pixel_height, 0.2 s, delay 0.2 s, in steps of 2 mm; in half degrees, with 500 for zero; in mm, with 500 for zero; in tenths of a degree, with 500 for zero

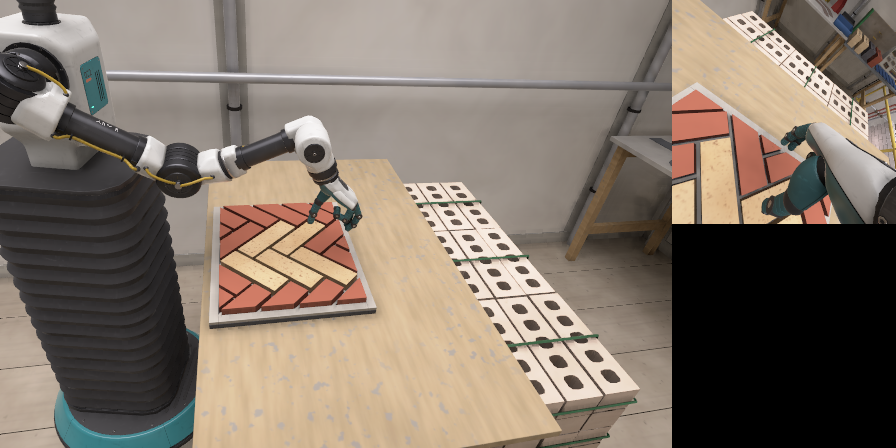R 35 604 887, -23 97 -2, 95 23 21, 80, tips 15 -1 125, 24 94 126, 7 94 125, -10 40 64, -22 39 56. Base. Camera 1616, 5 57 82, 100 -8 0

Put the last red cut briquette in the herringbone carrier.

R307213525500500501501t500500500i500501500m500500500r500500502l500500503 B500500500
